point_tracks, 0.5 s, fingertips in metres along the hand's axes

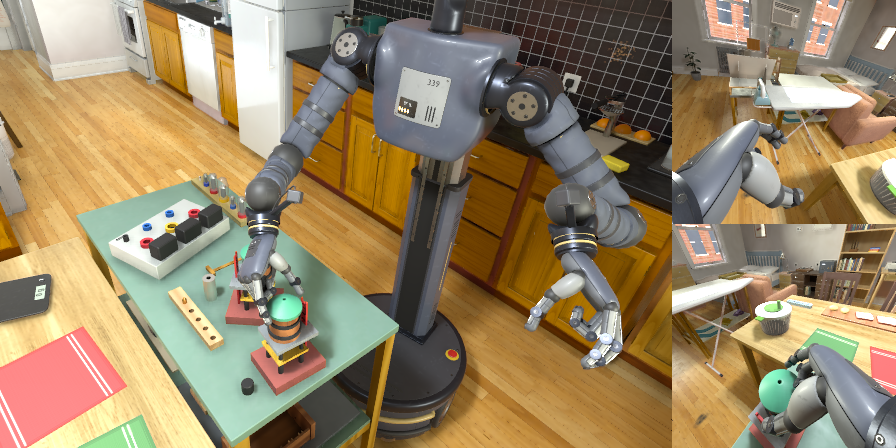R -102 153 861, 47 86 19, -55 46 -70, 56, tips 15 -2 124, 15 95 125, 6 44 71, -10 40 63, -21 39 57. L 326 169 650, -59 81 -2, -65 -46 60, 69, tips 15 -5 125, 23 -89 125, 6 -89 126, -10 -40 66, -21 -39 60. Base. Camera 1547, 6 -82 -57
0: (250.3, 249.4, 0.838)
1: (294.1, 291.2, 0.888)
2: (269.2, 314.3, 0.834)
3 thumb: (0.015, -0.002, 0.124)
4 index: (0.015, 0.095, 0.125)
5 middle: (0.006, 0.044, 0.071)
6 ring: (-0.010, 0.040, 0.063)
7 little: (-0.021, 0.039, 0.057)
10: (607.5, 272.9, 0.653)
11: (531.4, 321.4, 0.677)
12: (590.2, 359.7, 0.623)
13 thumb: (0.015, -0.005, 0.125)
14 index: (0.023, -0.089, 0.125)
15 middle: (0.006, -0.089, 0.126)
16 ring: (-0.010, -0.040, 0.066)
17 little: (-0.021, -0.039, 0.060)
base: (0.000, 0.000, 0.000)

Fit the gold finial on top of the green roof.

0: (248.4, 243.7, 0.832)
1: (292.8, 286.1, 0.882)
2: (267.3, 309.2, 0.828)
4 index: (0.015, 0.096, 0.125)
5 middle: (0.006, 0.044, 0.074)
6 ring: (-0.010, 0.040, 0.066)
7 little: (-0.021, 0.039, 0.060)
10: (607.5, 272.9, 0.653)
11: (531.3, 321.4, 0.677)
12: (590.2, 359.7, 0.623)
